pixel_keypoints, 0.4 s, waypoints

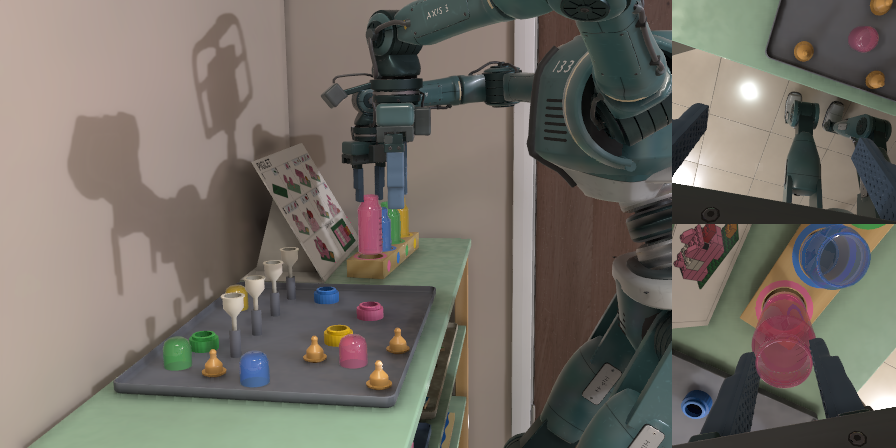R 73 -63 1882, 2 98 18, 87 -11 49, 39. L 83 -42 1152, 3 98 19, 11 -19 98, 110. Base. Camera 468, -3 -98 -19

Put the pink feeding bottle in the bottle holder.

R531401504522484505542480503 L559318500 B500500500
